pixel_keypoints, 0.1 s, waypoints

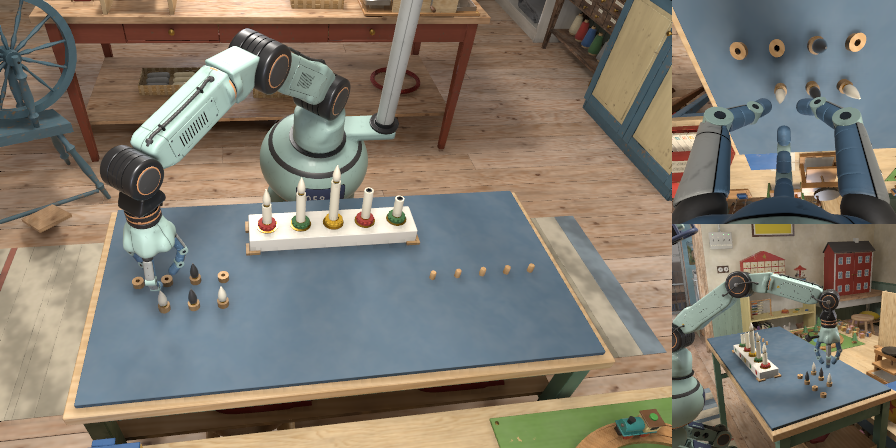R -345 97 1021, -6 72 69, 90 33 -27, 34, tips 0 -25 147, 21 13 147, -22 12 147. Base. Camera 913, 6 -72 -69

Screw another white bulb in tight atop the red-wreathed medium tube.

R311516506312576503333587508i500500500m500500500 B500500500
